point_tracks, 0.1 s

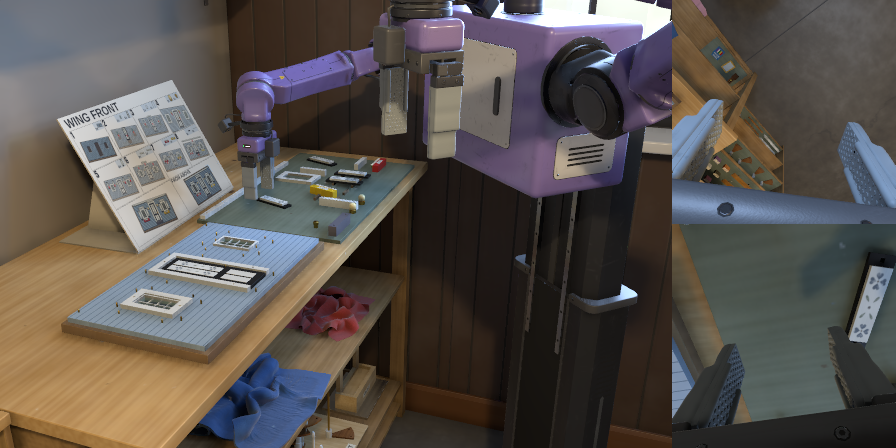R -169 -78 1617, 0 93 36, 37 -33 87, 69. L 86 -97 790, 1 93 37, 39 34 -86, 94. Base. Camera 600, -1 -93 -37
0: (256.1, 134.1, 1.574)
1: (248.8, 193.4, 1.579)
2: (267.3, 181.6, 1.656)
10: (419.4, 17.7, 0.745)
11: (443.0, 146.2, 0.741)
12: (391.2, 121.2, 0.839)
base: (0.000, 0.000, 0.000)

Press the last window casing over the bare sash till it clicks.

0: (266.9, 127.1, 1.634)
1: (260.2, 184.3, 1.640)
2: (277.6, 172.8, 1.717)
10: (419.4, 17.8, 0.745)
11: (442.9, 146.4, 0.741)
12: (391.2, 121.5, 0.838)
